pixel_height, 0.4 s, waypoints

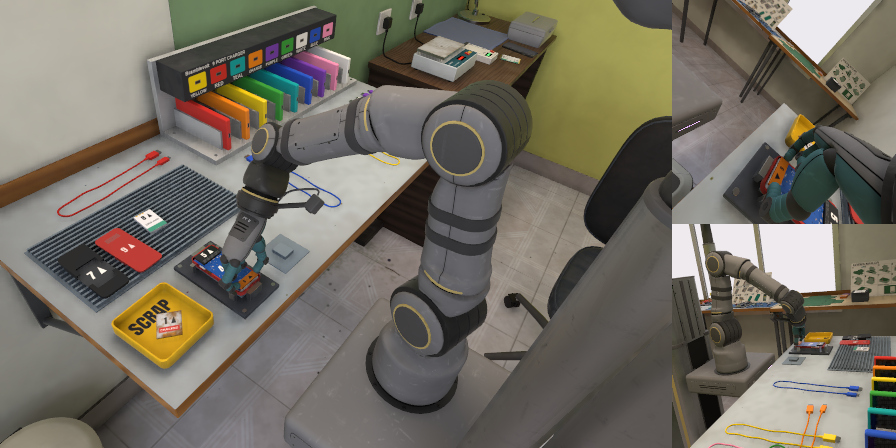R -83 556 460, 7 100 -5, -57 0 -82, 21, tips 14 16 91, 14 61 92, 5 37 53. Base. Camera 586, 7 67 74, 99 -11 0

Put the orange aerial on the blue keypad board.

R245280030500500500502t500498500i500501500m500500500 B500500500
